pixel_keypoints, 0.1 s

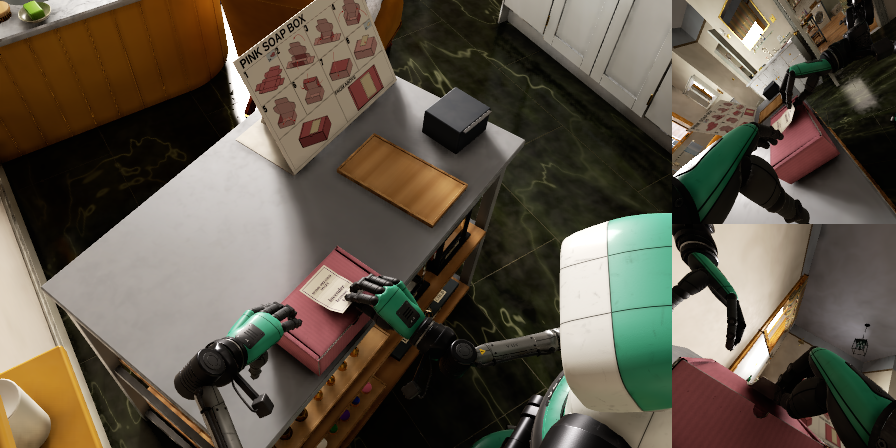R 33 139 1221, -69 -16 70, -37 -75 -54, 0, tips 15 40 124, 21 51 125, 4 52 125, -12 51 121, -28 49 109. L -109 220 1159, 10 36 93, -59 77 -24, 96, tips 15 13 123, 21 -106 124, 4 -106 126, -12 -106 121, -28 -104 102. Base. Camera 1904, -1 -59 -81

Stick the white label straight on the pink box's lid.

R565633500t500507498i499493497m500498498l500500500 L434642519t500500500m500499499r500500500l500501500 B500500500
